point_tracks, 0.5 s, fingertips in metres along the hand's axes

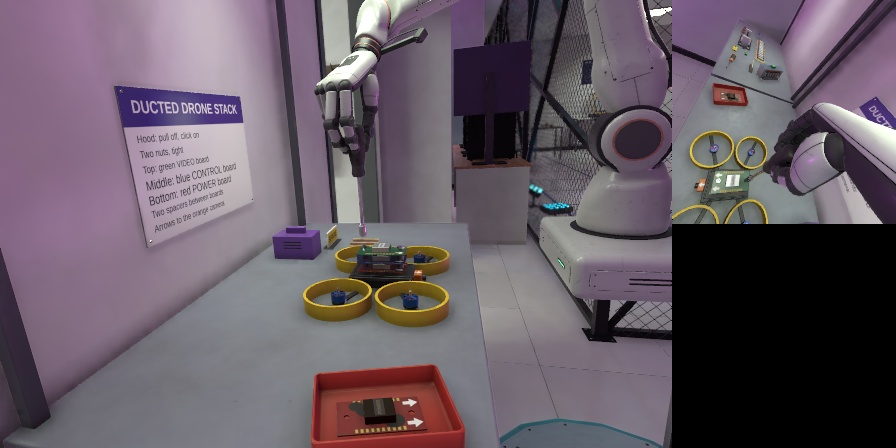R 43 -169 821, 8 97 22, -66 22 -71, 24, tips 22 44 176, 34 88 178, 9 89 178, -15 61 80, -31 59 73. Base. Camera 1215, -8 -97 -25
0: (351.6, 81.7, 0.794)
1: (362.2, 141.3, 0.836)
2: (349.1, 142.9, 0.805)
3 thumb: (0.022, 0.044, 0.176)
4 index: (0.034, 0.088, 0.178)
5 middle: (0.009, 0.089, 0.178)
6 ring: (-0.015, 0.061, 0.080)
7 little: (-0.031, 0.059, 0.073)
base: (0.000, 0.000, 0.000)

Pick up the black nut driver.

0: (354.9, 89.7, 0.800)
1: (362.7, 149.0, 0.835)
2: (353.0, 150.0, 0.816)
3 thumb: (0.023, 0.059, 0.171)
4 index: (0.033, 0.080, 0.176)
5 middle: (0.008, 0.080, 0.175)
7 little: (-0.030, 0.058, 0.073)
